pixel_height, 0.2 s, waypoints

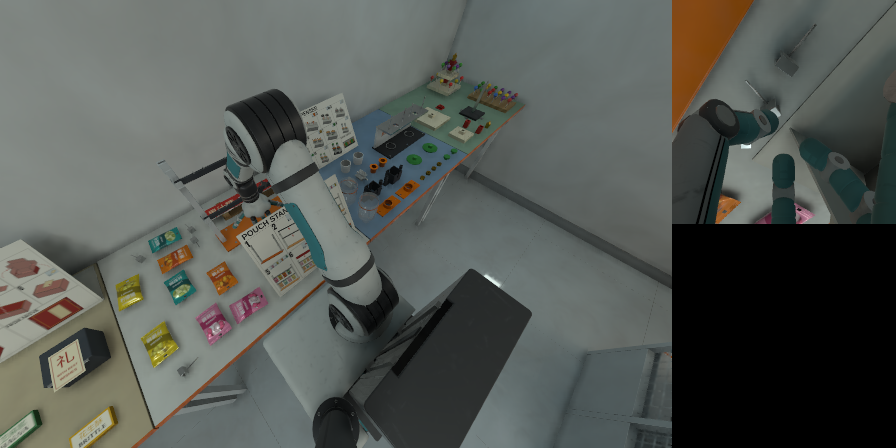R -281 738 519, 9 100 -4, 45 -7 -89, 25, tips 0 -21 147, 109 -35 133, 12 16 146, -12 16 147, -113 -36 129. Base. Camera 863, 0 82 57, 100 0 0

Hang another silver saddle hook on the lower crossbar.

R262232080503496508499i504499496m500500500r500500499l500500500 B500500500
